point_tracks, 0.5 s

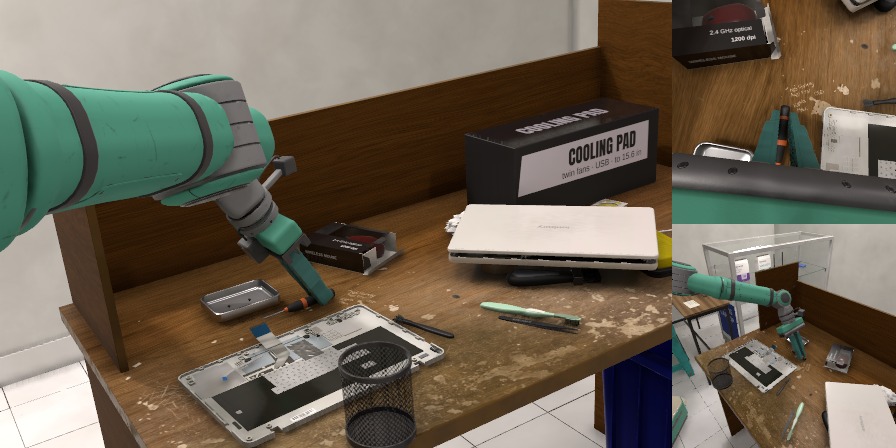R -26 106 1288, 50 67 55, 55 25 -80, 15. Camera 1323, -9 -93 -36
0: (276.2, 240.2, 1.222)
1: (312.0, 288.0, 1.302)
2: (324.0, 295.0, 1.274)

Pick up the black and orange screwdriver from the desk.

0: (256.5, 229.9, 1.196)
1: (274.5, 294.9, 1.263)
2: (285.3, 302.1, 1.237)
